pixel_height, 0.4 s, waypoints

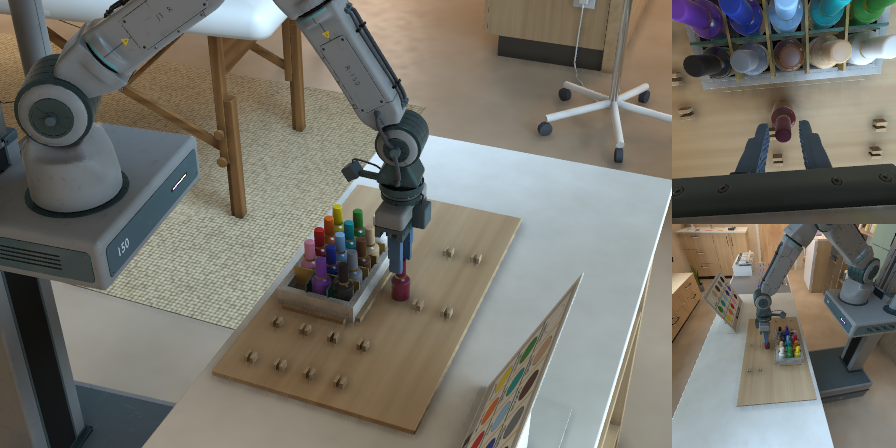R 80 955 1303, 0 100 0, 40 0 91, 32. Base. Camera 1043, -1 56 83, 100 3 0

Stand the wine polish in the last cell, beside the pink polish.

R399263077499500499468 B500500500
